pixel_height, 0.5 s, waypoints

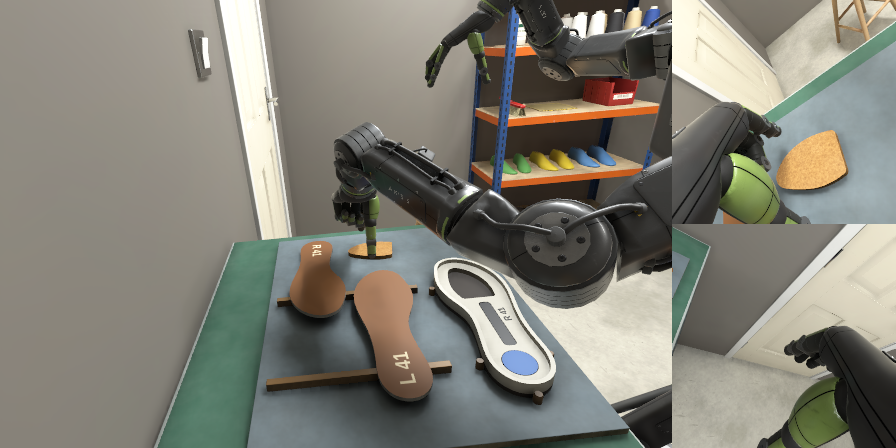R 265 101 923, 0 100 0, -96 0 28, 96, tips 15 -12 123, 21 106 124, 4 106 125, -13 107 122, -28 104 102. L 30 344 664, 0 100 -1, 11 -1 -99, 69, tips 16 12 123, 15 -102 125, 7 -43 74, -10 -41 66, -22 -39 59. Base. Camera 394, -3 42 90, 100 8 0

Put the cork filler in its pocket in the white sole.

R457079293 L371236045501500500489t499491501i499504500m500500500r500500500l500500500 B500500500
